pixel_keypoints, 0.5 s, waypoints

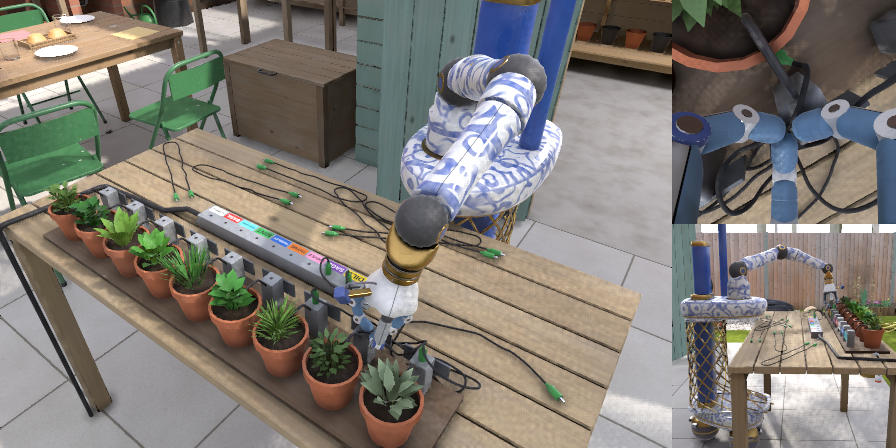R 65 191 853, -22 78 59, 15 -57 81, 5, tips 0 -8 134, 13 8 132, -8 5 135. Base. Camera 736, -1 -81 -58

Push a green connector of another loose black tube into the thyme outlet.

R555583496534664499535652494t500509494i493496496m511493491 B500500500
